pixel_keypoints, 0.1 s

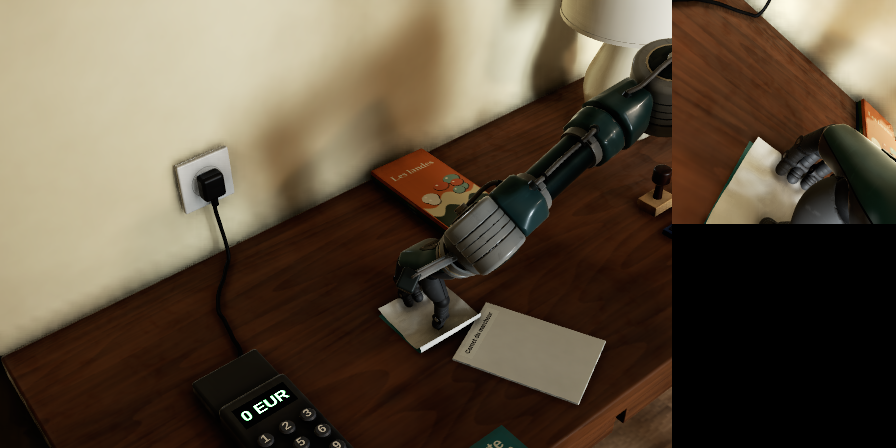R 123 118 1200, 9 77 64, -55 -49 67, 42, tips 16 18 125, 21 75 125, 4 75 125, -12 76 122, -28 78 109. Camera 1758, -6 -78 -62

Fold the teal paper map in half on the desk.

R583529501599643502573609500t500500500i500500500m500499499r500500500l500501500
